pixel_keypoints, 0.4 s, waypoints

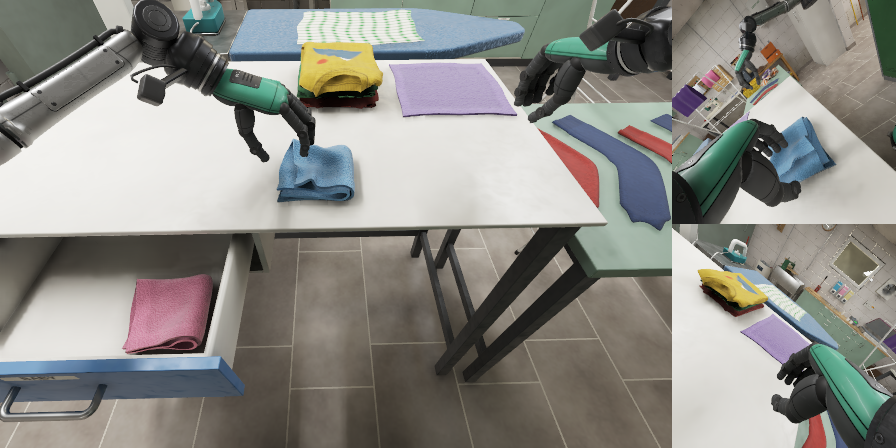R 312 -190 517, -11 49 86, -18 -86 47, 22, tips 15 28 124, 21 65 126, 4 65 126, -12 67 122, -28 69 109. L -86 -119 524, 21 63 75, -98 14 16, 52, tips 15 -13 124, 21 -80 125, 4 -81 125, -13 -81 121, -27 -83 109. Base. Head 0 42. Camera 1283, 0 -65 -76

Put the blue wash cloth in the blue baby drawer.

R749211500698339498684309502t500500500i500500500m500500500r500501500l500500500 L426305535430410529476398529t500504500i500496500m500496500r500496500l500496500
